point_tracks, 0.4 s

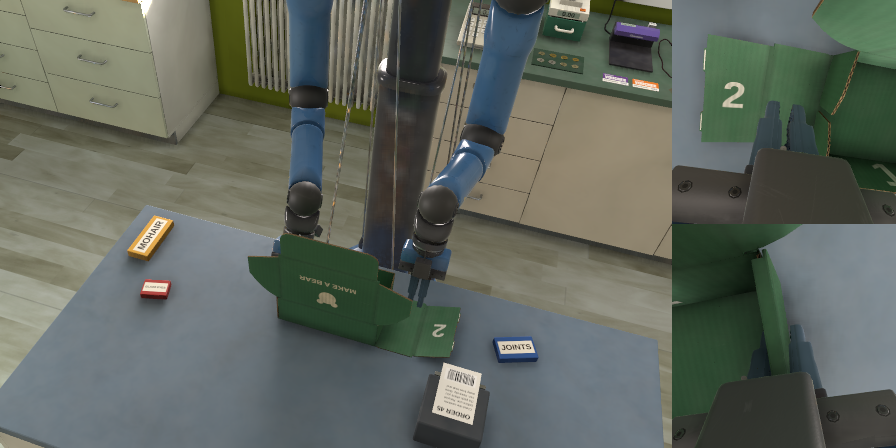R -107 154 1404, -18 94 30, -95 -24 20, 13. L 169 156 1301, -13 87 48, -95 -24 19, 10. Base. Camera 1133, 4 -71 -71
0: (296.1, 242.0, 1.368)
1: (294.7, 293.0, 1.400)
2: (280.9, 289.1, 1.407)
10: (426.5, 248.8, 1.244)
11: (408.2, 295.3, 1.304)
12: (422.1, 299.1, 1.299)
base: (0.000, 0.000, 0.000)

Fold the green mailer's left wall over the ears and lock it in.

0: (295.5, 245.6, 1.377)
1: (292.2, 296.3, 1.407)
2: (281.0, 293.1, 1.412)
10: (480.9, 285.6, 1.221)
11: (455.5, 318.5, 1.306)
12: (464.5, 322.0, 1.305)
